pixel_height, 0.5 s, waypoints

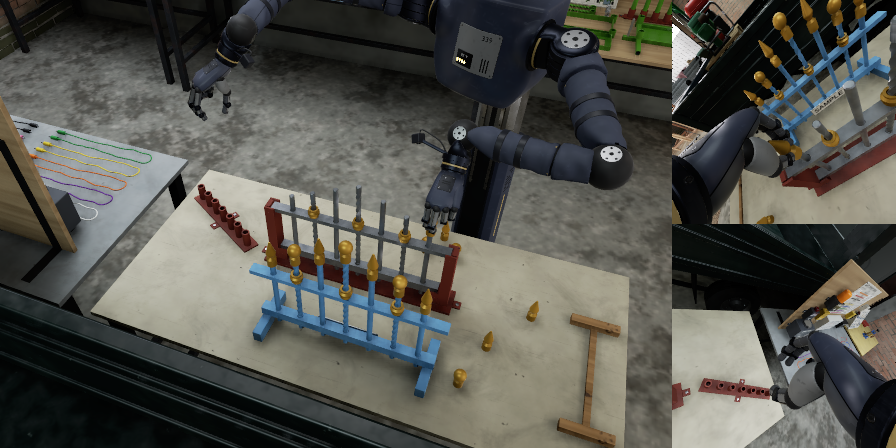R -324 828 1229, 0 100 0, -93 0 -37, 40, tips 15 19 124, 24 74 125, 6 74 125, -10 41 66, -22 40 59. L 220 970 956, -2 100 -6, 43 6 90, 9, tips 15 -34 124, 23 -57 125, 6 -59 126, -10 -43 56, -22 -41 51. Base. Camera 1252, -1 71 70, 100 1 0

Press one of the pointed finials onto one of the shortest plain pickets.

R213111424500500500499t500500500i500500500m500500500r500500500l500500500 L431226272500500500491t500488497i500504499m500509495r500500500l500500500 B500500500
